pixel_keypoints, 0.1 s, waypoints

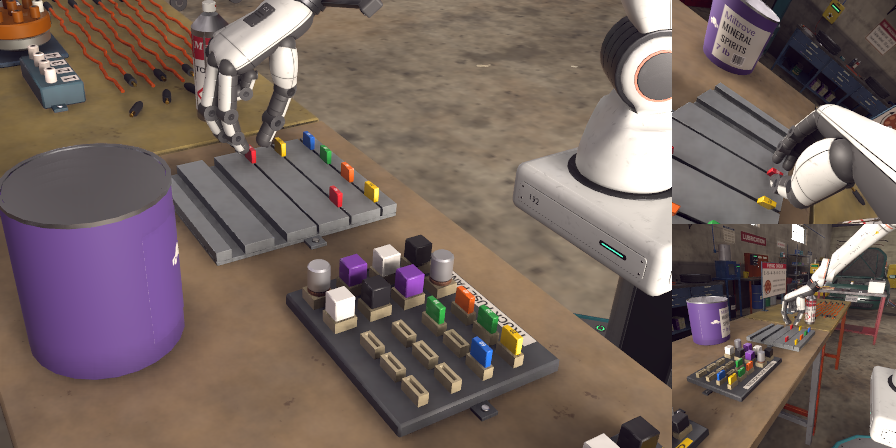R -118 -123 1147, -8 86 50, -89 17 -43, 16, tips 22 48 176, 33 85 178, 9 85 178, -14 57 94, -30 55 85. Base. Camera 532, 2 -85 -52

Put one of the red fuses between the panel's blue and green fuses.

R417253503429373504402378502t500500500i500499500m500499499r500500500l499500500 B501500500
